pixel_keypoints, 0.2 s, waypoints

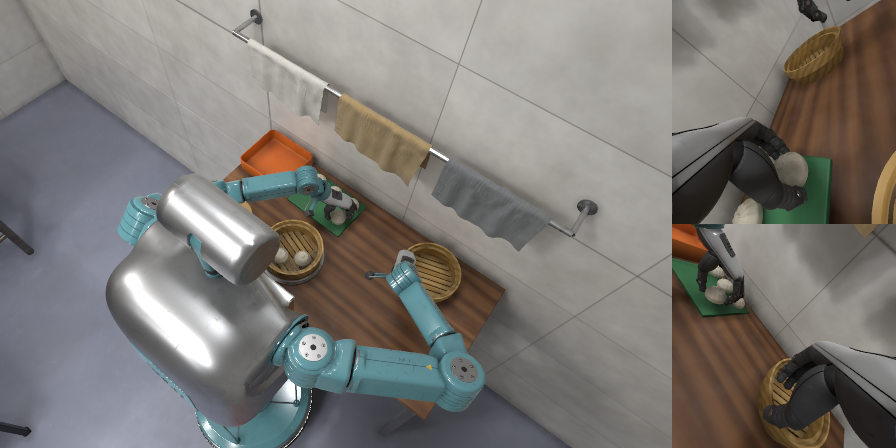R 183 146 1361, -6 50 87, 39 -79 48, 36, tips 15 21 125, 21 72 125, 4 72 125. L 9 -25 1538, -6 50 87, -99 7 -11, 47, tips 15 -15 125, 21 -76 126, 4 -76 125. Base. Camera 1372, 6 -50 -87

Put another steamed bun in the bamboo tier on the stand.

R568546500558586498564559502t500500500i500500500m500499500 L503451480493482482509481480t501494499i500505499m500503500 B500500500
